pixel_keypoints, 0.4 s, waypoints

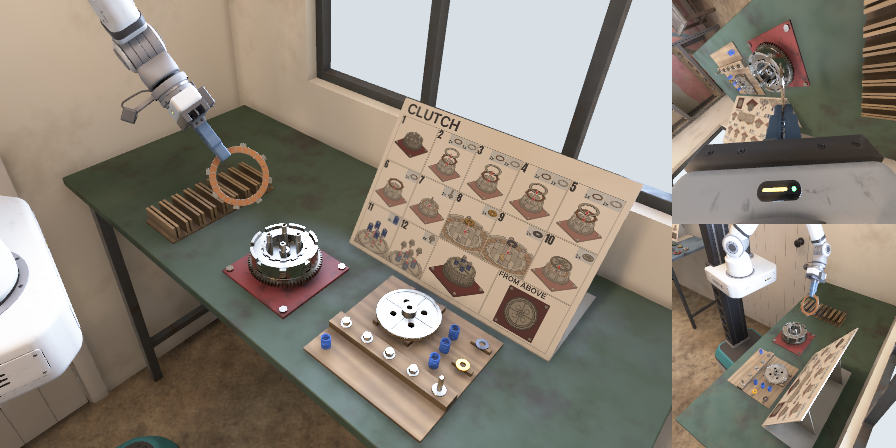R -207 -128 932, 58 78 24, -35 -3 94, 2. Camera 672, 1 -78 -62

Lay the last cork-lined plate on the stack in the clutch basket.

R334349465392415479387422469
